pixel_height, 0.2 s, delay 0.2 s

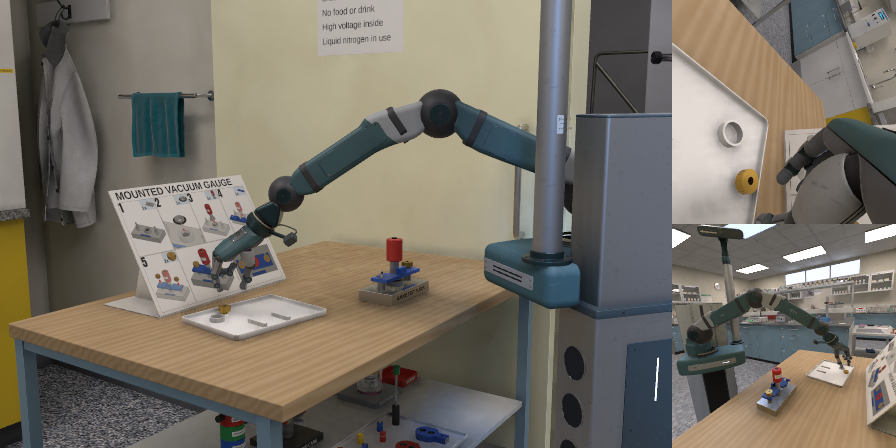R -230 391 1563, -10 94 32, -95 0 -31, 20, tips 15 22 124, 15 72 125, 7 43 74. Base. Camera 455, 0 16 99, 100 1 0

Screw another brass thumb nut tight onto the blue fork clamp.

R224288059502495501499t500500500i500499500m500500500 B500500500
